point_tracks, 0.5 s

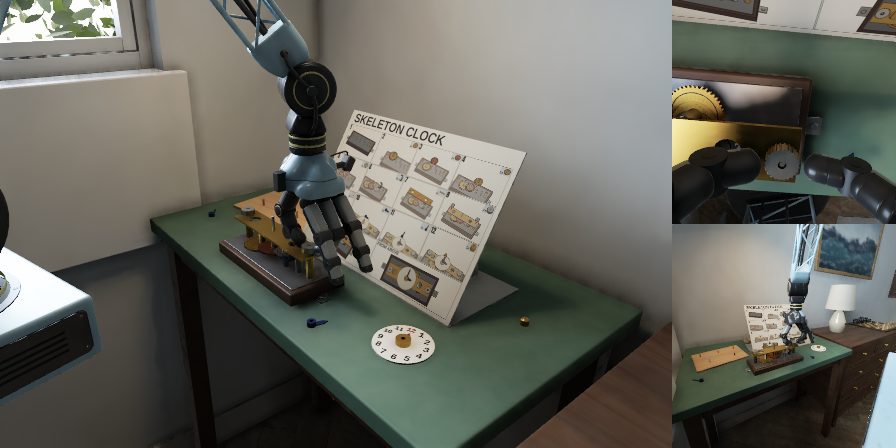R -46 43 918, 0 92 40, 64 30 -70, 32, tips 0 -30 158, 30 110 168, 0 26 160, -30 108 169. Base. Camera 494, 0 -92 -40
0: (307.4, 182.3, 0.871)
1: (299.9, 242.7, 0.937)
2: (318.0, 252.7, 0.900)
3: (0.000, -0.030, 0.158)
4: (0.030, 0.110, 0.168)
5: (0.000, 0.026, 0.160)
6: (-0.030, 0.108, 0.169)
base: (0.000, 0.000, 0.000)

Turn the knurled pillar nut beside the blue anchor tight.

0: (307.4, 181.8, 0.871)
1: (294.8, 247.6, 0.917)
2: (322.7, 246.5, 0.921)
3: (0.000, -0.028, 0.158)
4: (0.030, 0.123, 0.158)
5: (0.000, 0.025, 0.160)
6: (-0.030, 0.124, 0.157)
